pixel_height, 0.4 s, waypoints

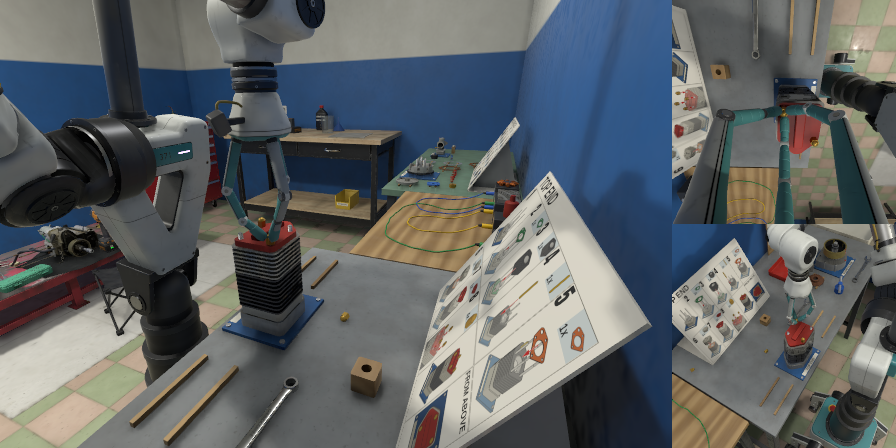R -106 201 486, 0 100 0, -61 0 79, 8, tips 0 -10 198, 9 4 199, -9 6 200. Camera 392, -1 36 93, 100 2 0

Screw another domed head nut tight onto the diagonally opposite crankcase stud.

R268230194500385500506t500497500i504502500m497502500
